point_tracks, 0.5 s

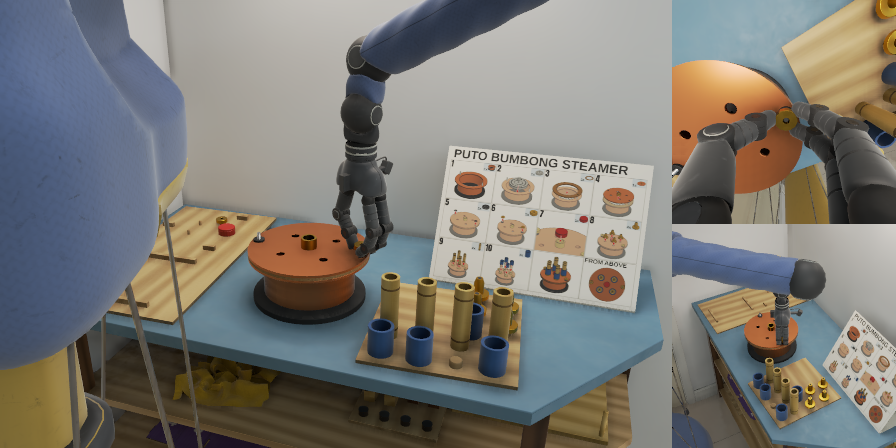R 48 37 1309, 0 92 40, 66 30 -69, 17, tips 0 -20 177, 15 19 178, -15 18 177. Base. Camera 696, 0 -92 -40
0: (359.7, 185.0, 1.262)
1: (352.8, 238.8, 1.322)
2: (365.4, 244.6, 1.296)
3: (0.000, -0.020, 0.177)
4: (0.015, 0.019, 0.178)
5: (-0.015, 0.018, 0.177)
base: (0.000, 0.000, 0.000)

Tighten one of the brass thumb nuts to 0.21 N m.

0: (361.2, 184.9, 1.262)
1: (361.9, 239.3, 1.320)
2: (359.6, 243.8, 1.300)
3: (0.000, -0.007, 0.171)
4: (0.015, 0.008, 0.174)
5: (-0.015, 0.011, 0.175)
base: (0.000, 0.000, -0.001)
